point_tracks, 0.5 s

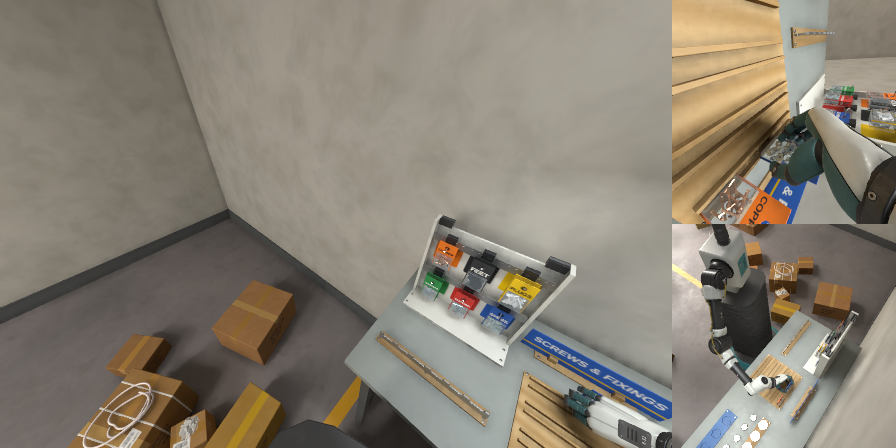R 621 457 551, 45 29 85, -85 -15 50, 39, tips 16 21 124, 21 69 125, 4 81 126, -12 76 122, -28 72 110. Base. Camera 751, 0 -80 -60
0: (622.9, 437.5, 0.449)
1: (609.7, 419.2, 0.536)
2: (575.2, 405.6, 0.566)
3: (0.016, 0.021, 0.124)
4: (0.021, 0.069, 0.125)
5: (0.004, 0.081, 0.126)
6: (-0.012, 0.076, 0.122)
7: (-0.028, 0.072, 0.110)
base: (0.000, 0.000, 0.000)

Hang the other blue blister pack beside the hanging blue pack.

0: (567.3, 394.4, 0.482)
1: (559.1, 382.5, 0.572)
2: (536.6, 374.2, 0.594)
3: (0.015, 0.031, 0.123)
5: (0.004, 0.072, 0.124)
6: (-0.012, 0.075, 0.122)
7: (-0.027, 0.073, 0.110)
